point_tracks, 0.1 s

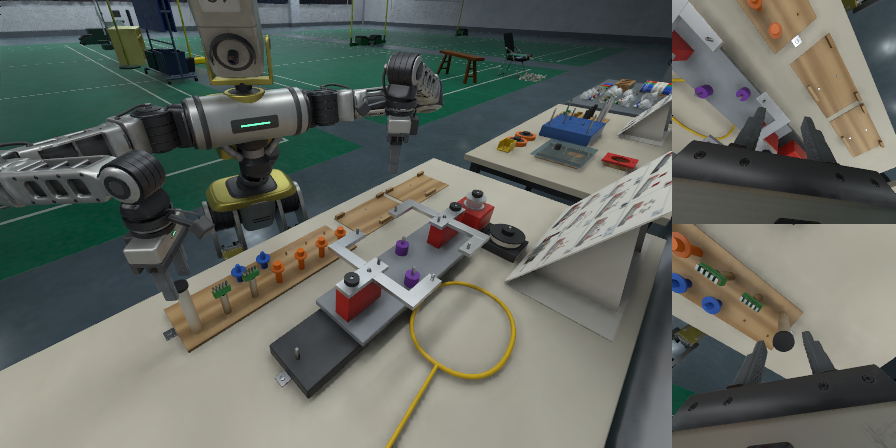R -286 103 548, -1 81 58, 6 58 -81, 50. L 140 -149 749, -1 81 58, 13 -58 81, 50. Base. Camera 559, 1 -81 -58
0: (153.9, 226.6, 0.478)
1: (182.8, 266.8, 0.576)
2: (168.7, 295.4, 0.520)
10: (398.0, 112.3, 0.679)
11: (391.5, 156.6, 0.778)
12: (392.0, 168.4, 0.721)
base: (0.000, 0.000, 0.000)

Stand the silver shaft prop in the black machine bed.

0: (156.6, 232.2, 0.486)
1: (184.7, 270.9, 0.584)
2: (171.0, 299.5, 0.527)
10: (397.9, 112.7, 0.680)
11: (391.4, 156.8, 0.778)
12: (391.9, 168.7, 0.722)
